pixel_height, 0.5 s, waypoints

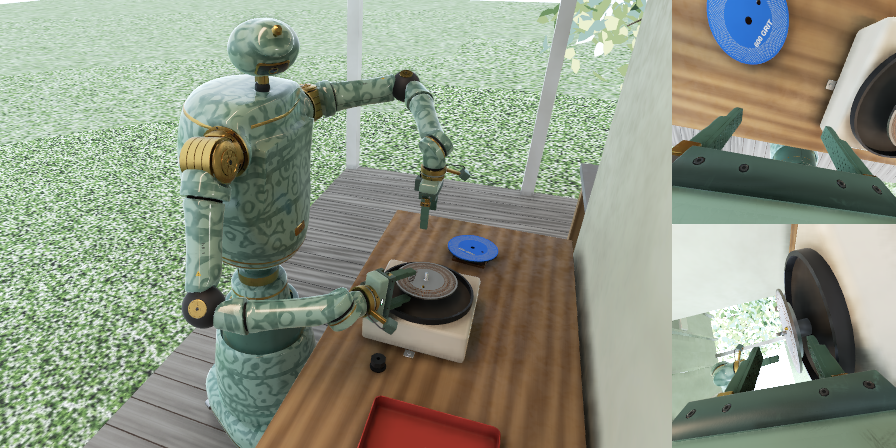R 167 692 912, 78 16 61, -12 99 -11, 62. L 265 663 1207, 0 100 0, -37 0 -93, 110. Base. Camera 837, 0 50 87, 100 0 0

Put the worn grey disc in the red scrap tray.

R406284145500500500442 L428214174 B500500500
